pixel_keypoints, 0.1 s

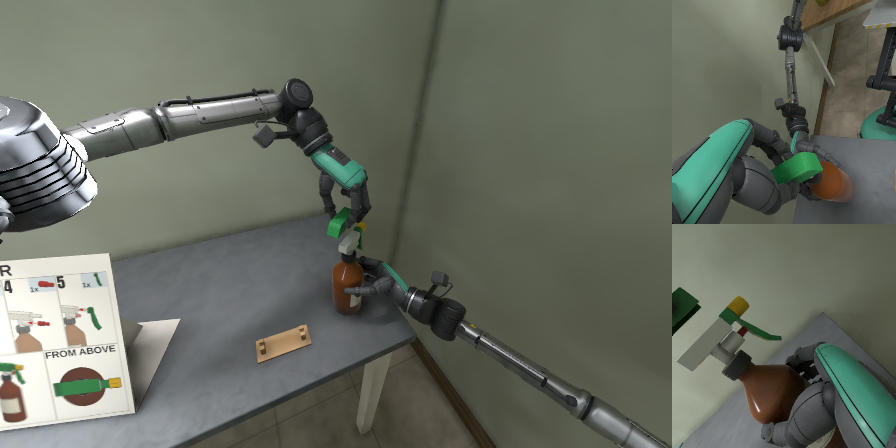R 33 127 555, -100 5 8, 3 -59 81, 66, tips 15 7 124, 21 88 125, 4 88 125, -12 88 122, -28 84 109. L 13 -13 462, 1 80 59, -89 -26 37, 20, tips 15 -29 124, 24 -63 125, 6 -64 125, -10 -43 56, -22 -41 51. Base. Camera 1395, 0 -81 -58

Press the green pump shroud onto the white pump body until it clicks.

R563575501513595512513561490t501540491i499477498m501488499r500494500l500499500 L512413493506496488516502497t503473490i498515495m500512495r500500500l501501501 B500500500
